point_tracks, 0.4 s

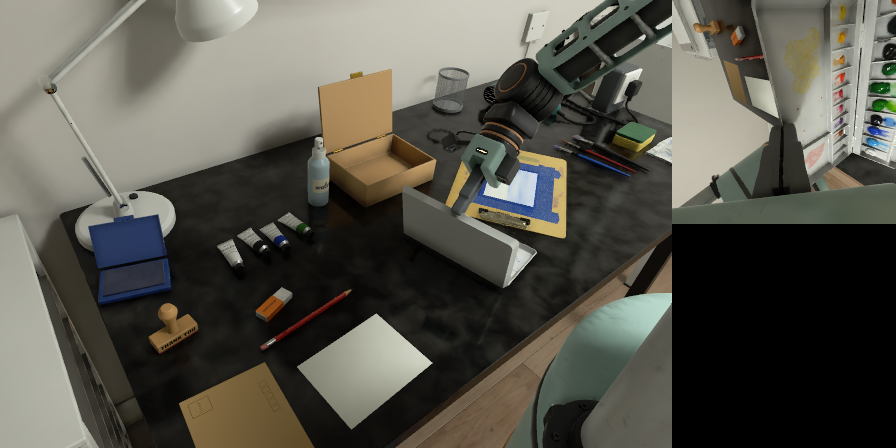R 179 -4 708, -51 86 1, 45 25 86, 1. Camera 544, 4 -78 -63
0: (490.5, 153.1, 0.706)
1: (449.3, 218.7, 0.699)
2: (452.4, 222.1, 0.717)

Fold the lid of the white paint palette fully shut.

0: (504.5, 155.7, 0.761)
1: (464.3, 202.5, 0.717)
2: (464.4, 209.8, 0.733)
